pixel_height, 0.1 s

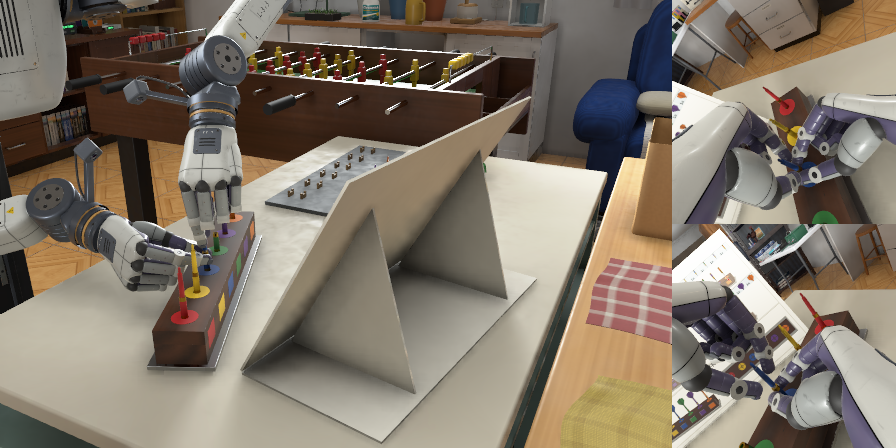R -180 375 764, 94 28 18, 19 0 -98, 0, tips 15 37 124, 16 56 125, 7 44 64, -10 42 57, -22 41 52. L -176 342 766, -1 100 0, -6 -1 100, 4, tips 15 -33 124, 16 -60 125, 6 -44 74, -10 -40 66, -22 -39 59. Base. Camera 448, 0 40 92, 100 0 0

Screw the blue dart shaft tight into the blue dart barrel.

R200255073t501508498i501494499m500500500r500500500l501499501 L203232107500454499499t500500500i500501500m500500500r500500500l500500500 B500500500
